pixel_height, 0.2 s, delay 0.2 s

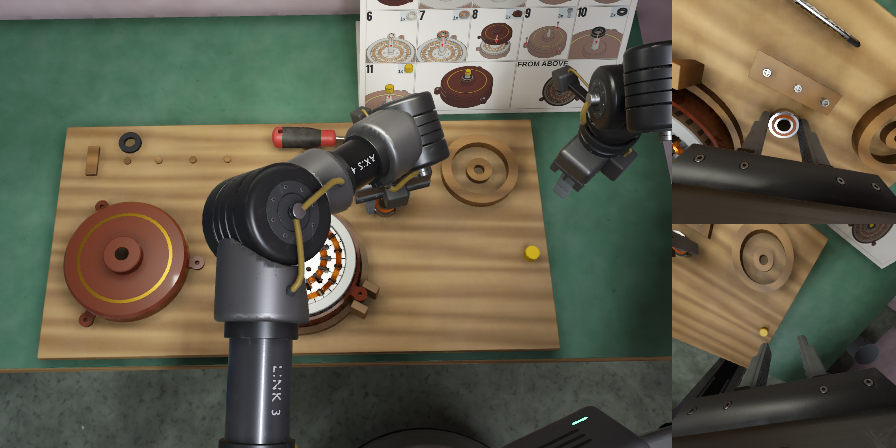R 321 911 427, 0 100 0, 73 0 69, 38. L 75 1053 452, 0 100 -1, 97 0 26, 39. Base. Camera 1088, 0 93 37, 100 0 0

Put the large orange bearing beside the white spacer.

R573177177 L381196068500500500490 B500500500
